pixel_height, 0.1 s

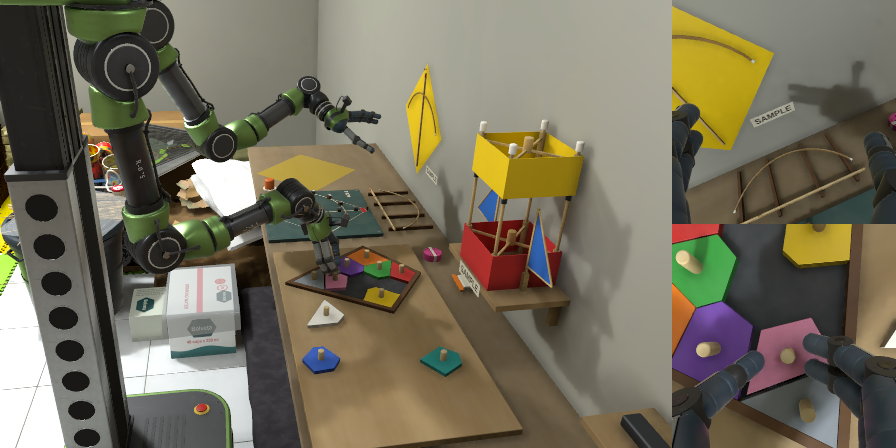R 24 800 1365, 37 92 -10, -25 0 -97, 31, tips 0 -24 145, 12 23 147, -12 24 147. L 131 583 1791, 94 35 0, -14 36 -92, 126, tips 0 75 145, 12 -74 147, -12 -74 147. Base. Camera 866, 1 45 89, 100 -3 0

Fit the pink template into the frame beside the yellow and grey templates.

R334269050500500500493t500504500i500495500m500495500 L372132283 B500500500
